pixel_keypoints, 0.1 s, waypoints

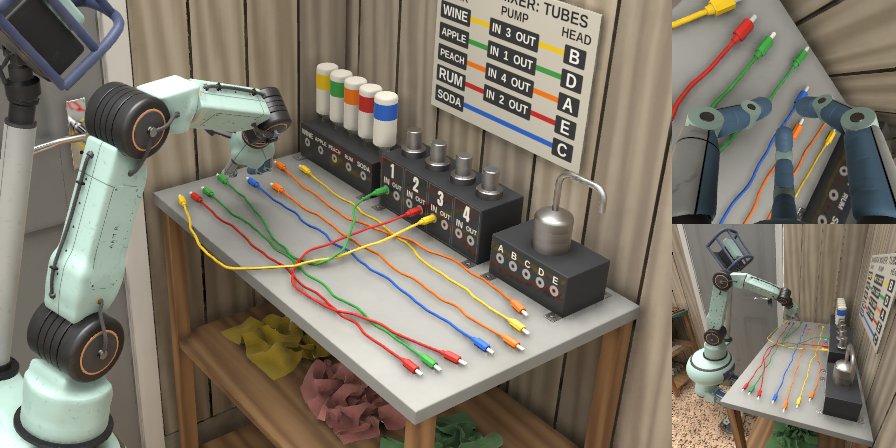R -197 -121 2055, -28 34 90, 66 -61 44, 27, tips 0 -21 146, 18 10 146, -18 11 147. Base. Camera 975, 1 -88 -48

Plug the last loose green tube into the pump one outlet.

R412379502388426500405403502t500501500i500500500m501499500 B500500500
